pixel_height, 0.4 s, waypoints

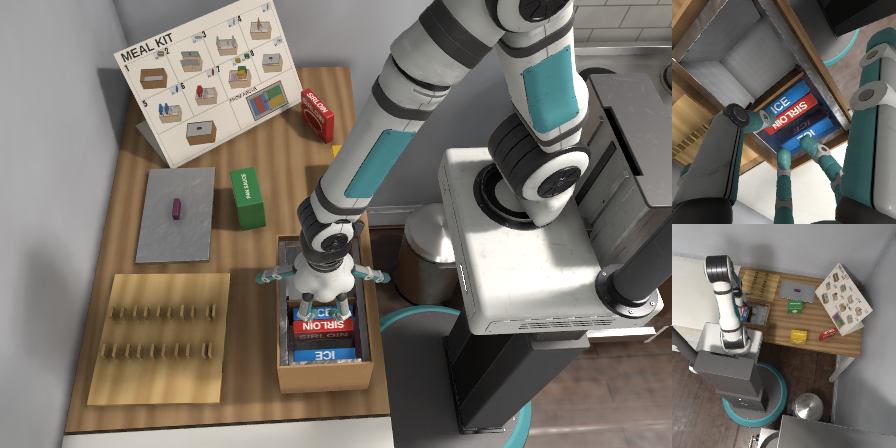R 7 916 451, 0 100 0, 3 0 -100, 42, tips 0 -30 147, 113 -36 129, 17 23 147, -17 23 147, -113 -37 129. Base. Camera 1112, 3 83 56, 100 -3 0

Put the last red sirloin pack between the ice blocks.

R321237183500525500509t500497500i500500500m502503500r497504500l500500500 B500500500
